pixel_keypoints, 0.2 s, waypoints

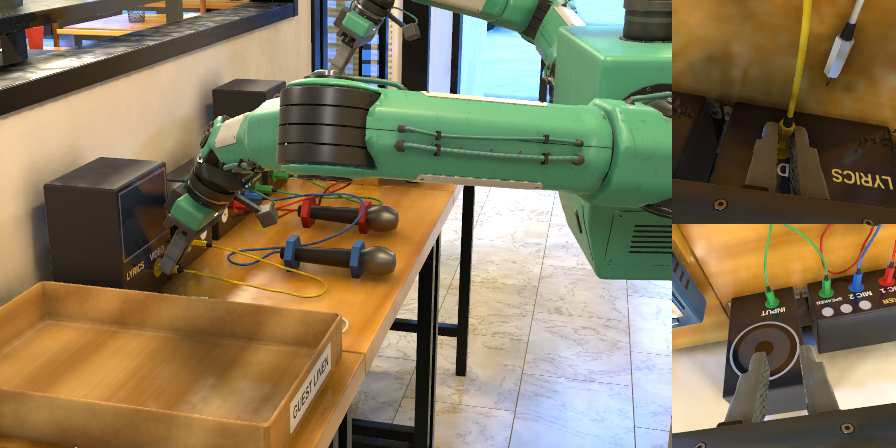R -2 -285 1783, -48 79 39, -27 29 -92, 25. L -243 56 1400, -48 78 40, -26 30 -92, 10. Base. Camera 541, 0 -95 -31

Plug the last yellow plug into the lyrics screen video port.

R528189500501270500495275500 L366460501328559504333552498 B500500500
